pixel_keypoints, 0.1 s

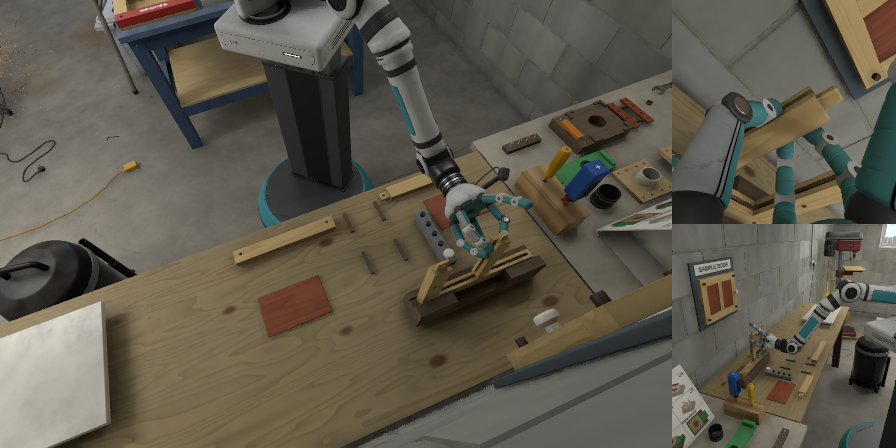R 327 43 728, 35 79 -49, -93 34 -12, 29, tips 0 -18 147, 111 -36 129, 13 21 148, -14 21 148, -112 -36 129. Base. Camera 906, -7 -50 -86

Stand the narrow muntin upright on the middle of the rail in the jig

R624465503663527502648535504t500519489i500500500m496486494r504486494l500500500 B500500500
